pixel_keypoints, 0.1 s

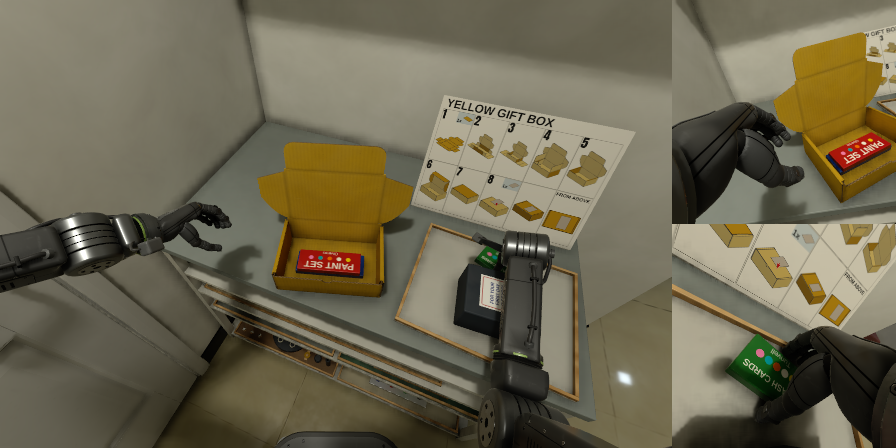R 403 98 739, 0 63 78, 71 -54 44, 72, tips 13 -3 105, 18 81 105, 4 82 105, -10 82 102, -23 81 89. L -218 21 575, 54 46 71, -14 88 -46, 35, tips 13 -15 105, 18 -63 105, 3 -63 105, -10 -64 102, -23 -66 92. Base. Camera 1421, 0 -63 -78

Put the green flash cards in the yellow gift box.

R686517505653579502672542506t500499500i500500500m500500500r500500500l500502500 L325467500380537497390494502t500500500i500500500m500500500r500500500l500499500 B500500500
